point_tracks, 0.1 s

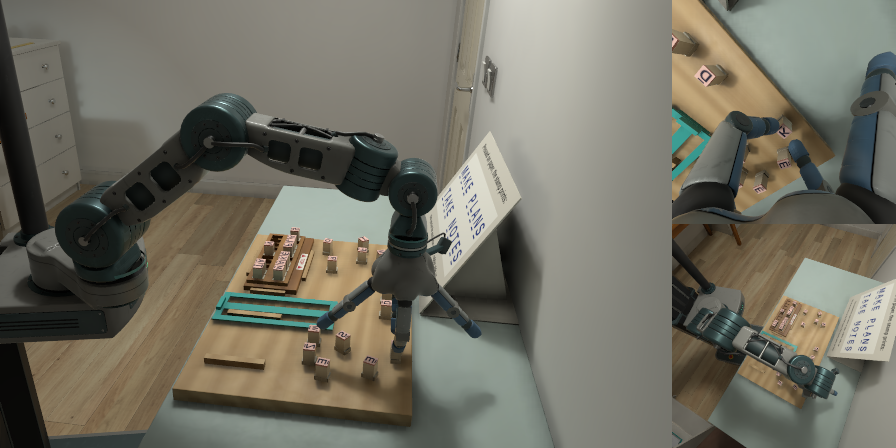R 102 182 919, -4 90 43, -5 43 -90, 25, tips 0 -22 157, 124 0 139, 0 22 157, -124 0 138. Base. Camera 635, 3 -90 -43
0: (403.5, 270.3, 0.867)
1: (396.3, 325.0, 0.940)
2: (397.8, 341.7, 0.899)
3: (0.000, -0.022, 0.157)
4: (0.124, 0.000, 0.139)
5: (0.000, 0.022, 0.157)
6: (-0.124, 0.000, 0.138)
base: (0.000, 0.000, 0.000)

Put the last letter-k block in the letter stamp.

0: (402.3, 278.3, 0.874)
1: (395.4, 332.1, 0.946)
2: (396.8, 348.9, 0.906)
3: (0.000, -0.021, 0.157)
4: (0.123, 0.000, 0.139)
5: (0.000, 0.022, 0.158)
6: (-0.124, 0.000, 0.139)
